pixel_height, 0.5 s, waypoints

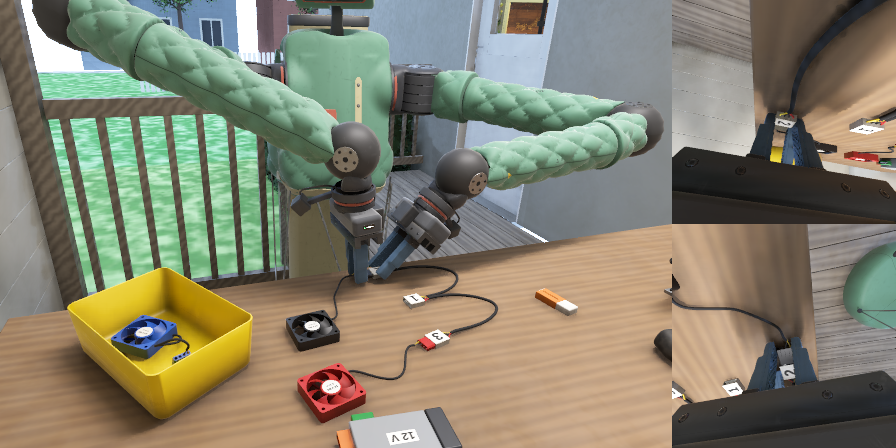R 43 371 671, 8 100 3, -34 0 94, 20. L 83 369 686, -64 73 -23, 34 0 -94, 23. Camera 390, 1 39 92, 100 -2 0

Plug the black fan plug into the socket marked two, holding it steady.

R360270019500500500481 L379266021500500500477
